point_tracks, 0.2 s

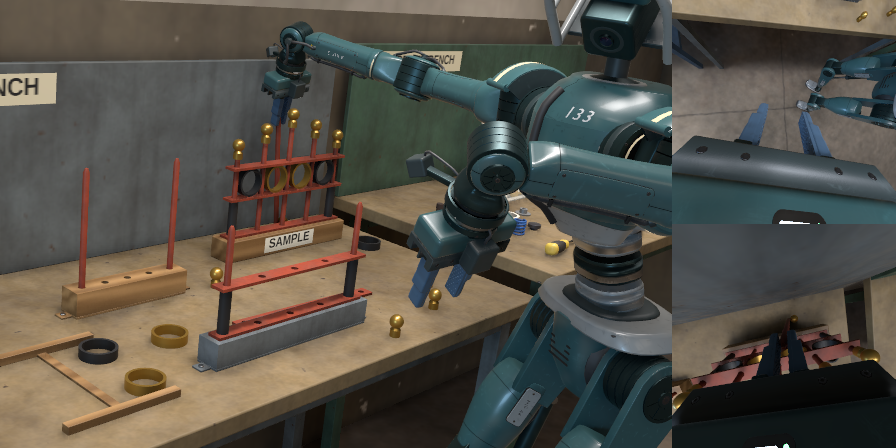R -135 -247 2161, -23 81 54, 68 -26 69, 11. L 120 78 1095, -23 70 67, 85 -19 49, 44. Base. Camera 700, 12 -95 -29
0: (288.0, 71.9, 2.097)
1: (272.9, 119.1, 2.150)
2: (282.5, 116.7, 2.172)
10: (468.5, 217.6, 1.014)
11: (456.9, 282.8, 1.110)
12: (413.9, 295.0, 1.079)
base: (0.000, 0.000, 0.000)

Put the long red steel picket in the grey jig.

0: (291.1, 71.3, 2.102)
1: (277.7, 117.9, 2.160)
2: (283.8, 116.3, 2.174)
10: (469.0, 217.9, 1.014)
11: (457.4, 283.0, 1.110)
12: (414.3, 295.2, 1.079)
